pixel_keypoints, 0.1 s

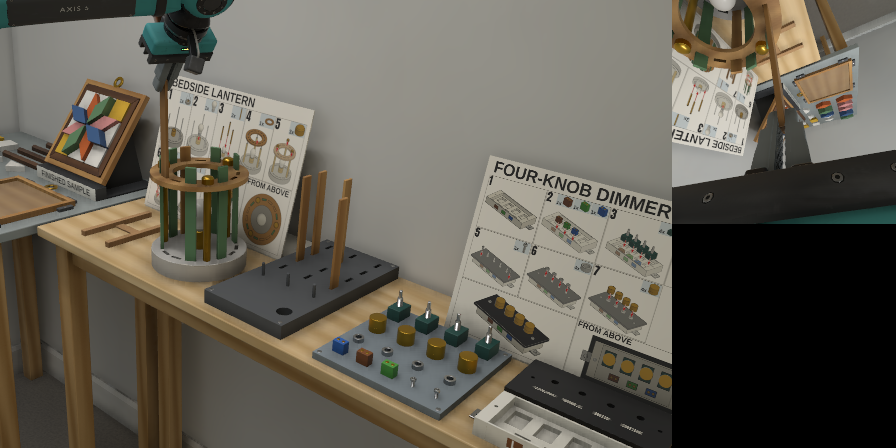R -296 -242 1295, -43 54 72, -78 18 -60, 5. Camera 619, 7 -93 -36

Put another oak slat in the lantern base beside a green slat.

R348243510333315508323316511
